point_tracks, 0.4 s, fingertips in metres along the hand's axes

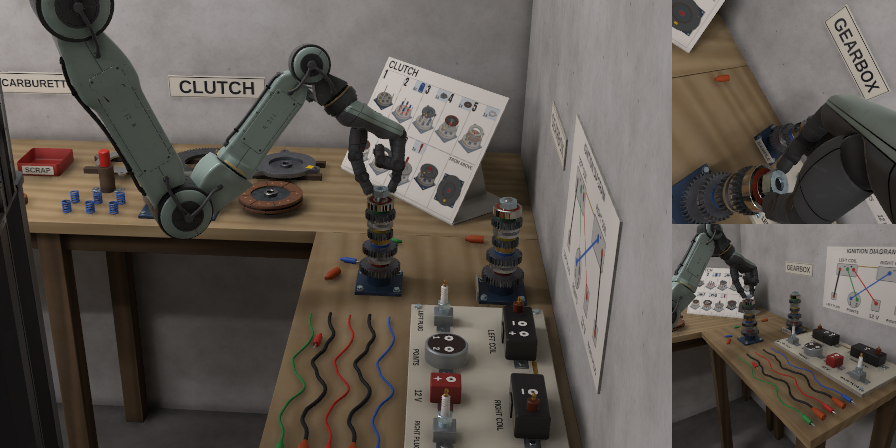R 84 -74 1792, 7 98 16, 98 -10 20, 14, tips 20 32 148, 21 78 150, 8 53 80, -13 50 71. Base. Camera 1786, -1 -91 -42
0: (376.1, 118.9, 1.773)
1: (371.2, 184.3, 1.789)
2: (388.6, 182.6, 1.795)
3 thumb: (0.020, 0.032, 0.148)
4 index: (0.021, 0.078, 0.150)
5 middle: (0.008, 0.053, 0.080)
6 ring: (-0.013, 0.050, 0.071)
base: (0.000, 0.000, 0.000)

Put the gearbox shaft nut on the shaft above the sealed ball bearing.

0: (376.1, 120.2, 1.774)
1: (374.7, 185.2, 1.791)
2: (385.1, 184.2, 1.795)
3 thumb: (0.020, 0.038, 0.147)
4 index: (0.021, 0.073, 0.149)
6 ring: (-0.013, 0.051, 0.071)
